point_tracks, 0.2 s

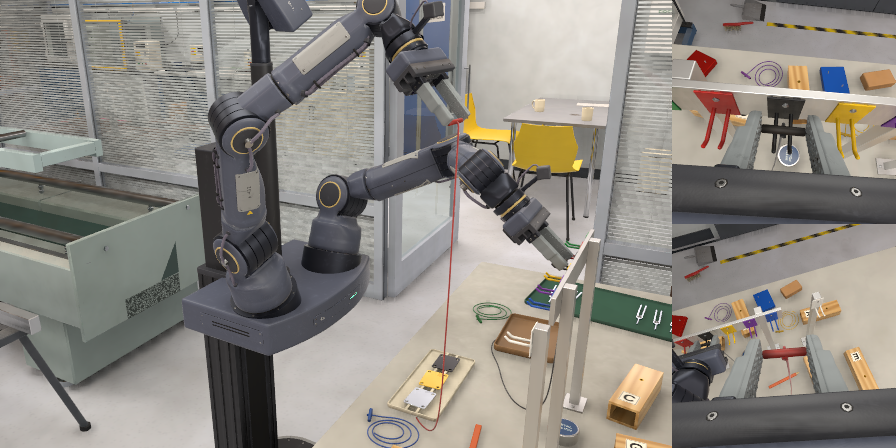R 191 -178 1030, 53 82 -22, -69 26 -68, 39. L 426 65 1192, 66 74 -13, -50 30 -81, 39. Base. Camera 1634, -2 -94 -34
0: (411.6, 57.3, 1.056)
1: (462.3, 111.2, 1.050)
2: (442.1, 116.2, 1.010)
10: (517.1, 210.2, 1.208)
11: (558.2, 262.8, 1.168)
12: (564.7, 252.1, 1.216)
base: (0.000, 0.000, 0.000)

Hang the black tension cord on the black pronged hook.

0: (411.6, 57.3, 1.056)
1: (455.8, 112.8, 1.036)
2: (448.9, 114.5, 1.023)
10: (517.1, 210.3, 1.208)
11: (557.3, 264.3, 1.162)
12: (565.6, 250.9, 1.222)
